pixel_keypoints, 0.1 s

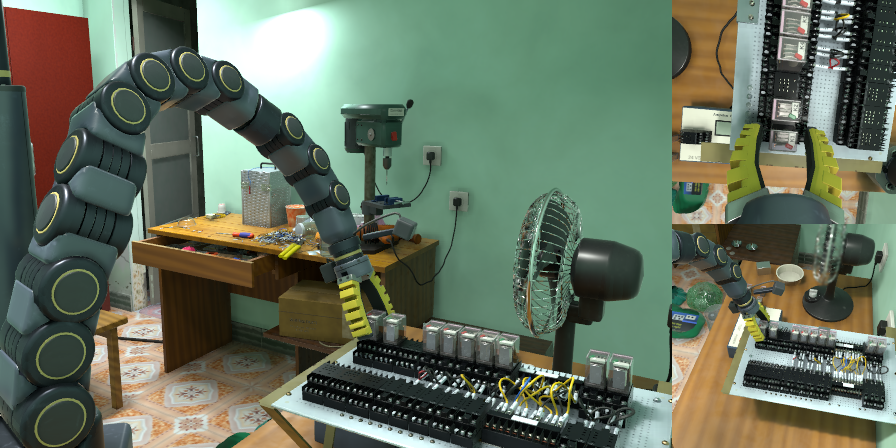R 51 131 804, 36 93 -5, -53 16 -83, 46. Camera 544, 0 -98 -20

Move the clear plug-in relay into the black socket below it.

R504518500540637480531646521
